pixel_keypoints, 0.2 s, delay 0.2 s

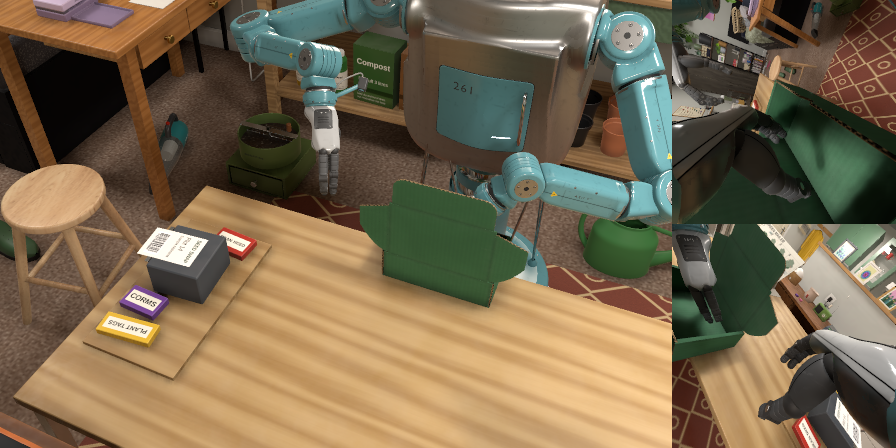R -12 -94 1345, 3 79 61, 0 61 -79, 69, tips 15 5 125, 21 89 126, 4 89 125. L 208 59 1326, -21 92 33, 86 33 -39, 75, tips 15 -2 124, 21 -92 126, 4 -92 125. Base. Camera 1728, -2 -73 -68

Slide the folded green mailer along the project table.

R491348500493410499493445502t500500500i500500500m500500500 L614503494620601495577575493t499499500i500500501m500499500 B500500500
